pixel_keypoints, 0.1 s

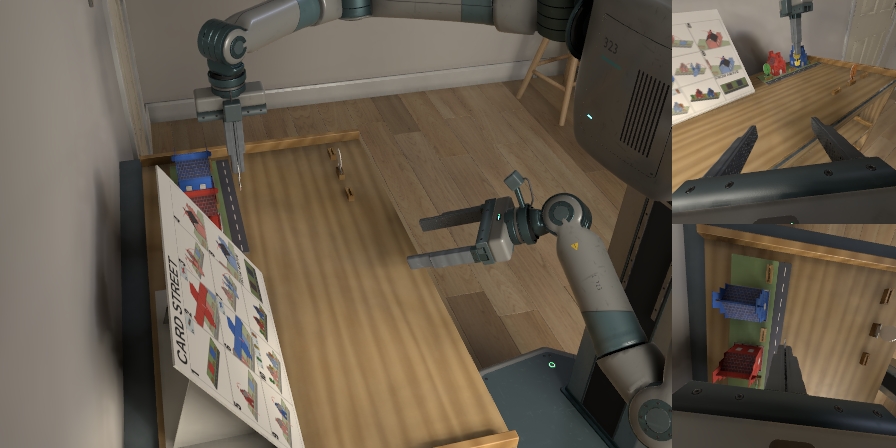R -195 -117 1443, 2 79 61, 97 -16 18, 1. L 154 34 1316, -87 17 47, 28 -59 75, 100. Base. Camera 908, 0 -79 -62

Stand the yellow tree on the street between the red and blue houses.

R372337499375418500383416499 L647510500590497500577557500 B500500500
